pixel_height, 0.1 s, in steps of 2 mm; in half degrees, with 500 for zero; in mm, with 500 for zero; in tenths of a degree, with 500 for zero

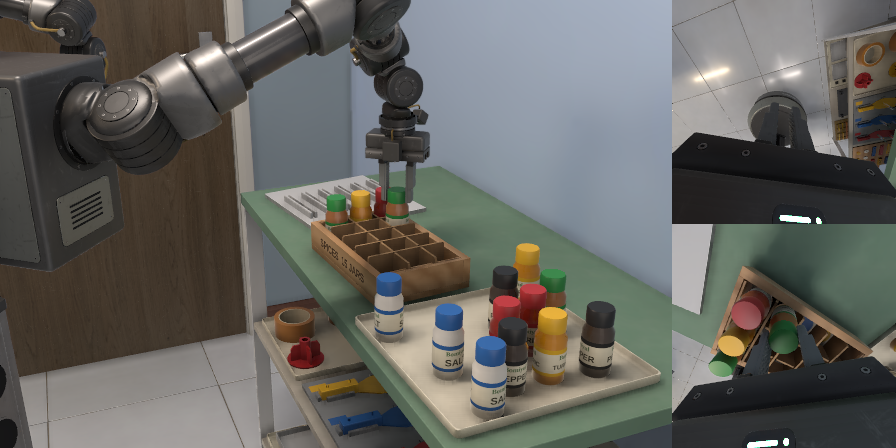R 106 475 1360, 0 100 0, 93 0 -36, 36. L -526 443 1590, 0 100 0, 99 0 -16, 16. Base. Camera 1375, -1 36 93, 100 2 0

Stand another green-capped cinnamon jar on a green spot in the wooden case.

R396200443500500500495 B500500500
